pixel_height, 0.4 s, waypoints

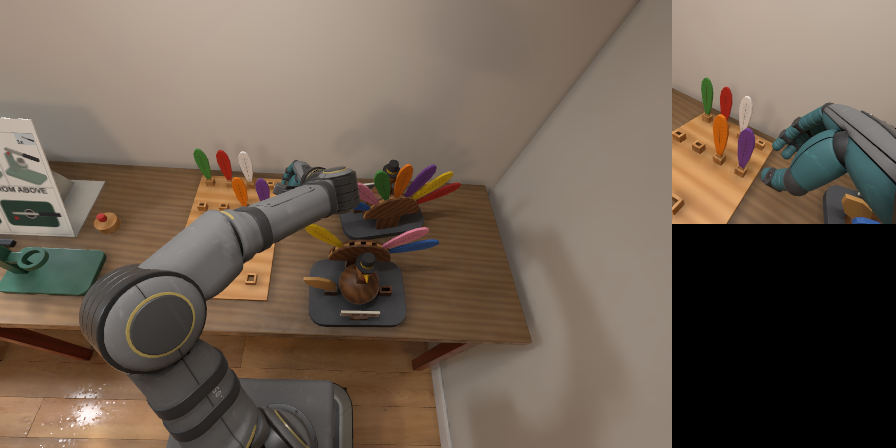R -76 548 431, -50 87 5, -1 -7 100, 22, tips 13 22 104, 18 56 106, 3 57 105. Base. Camera 770, 5 85 53, 100 -6 0

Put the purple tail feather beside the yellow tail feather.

R266176167493502530499t500501500i500500500 B500500500
